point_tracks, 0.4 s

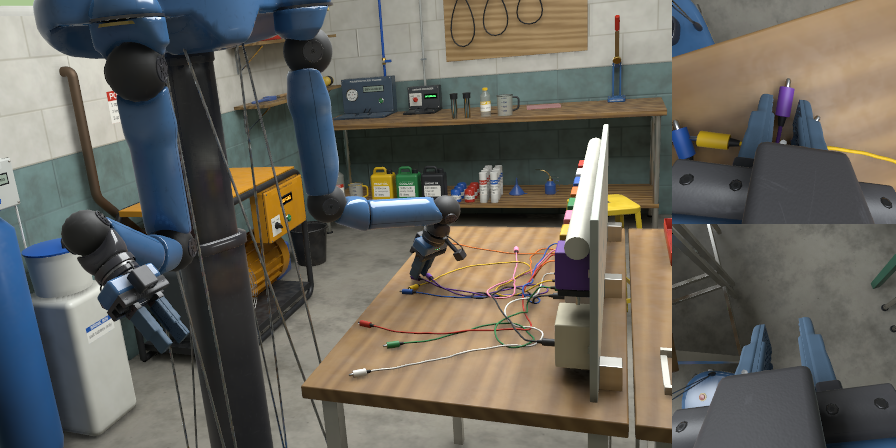R -260 179 1063, 66 74 -15, -50 28 -82, 28. L 231 133 1882, -24 76 60, 76 -24 60, 22. Base. Camera 681, -10 -96 -27
0: (123.8, 279.4, 1.081)
1: (180.8, 330.2, 1.083)
2: (159.2, 343.0, 1.043)
10: (431.7, 238.6, 1.810)
11: (422.9, 268.6, 1.895)
12: (412.6, 272.8, 1.870)
base: (0.000, 0.000, 0.000)

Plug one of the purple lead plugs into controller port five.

0: (123.8, 279.4, 1.081)
1: (180.8, 330.3, 1.083)
2: (159.2, 343.1, 1.043)
10: (431.5, 239.6, 1.812)
11: (422.7, 269.6, 1.897)
12: (412.4, 273.8, 1.872)
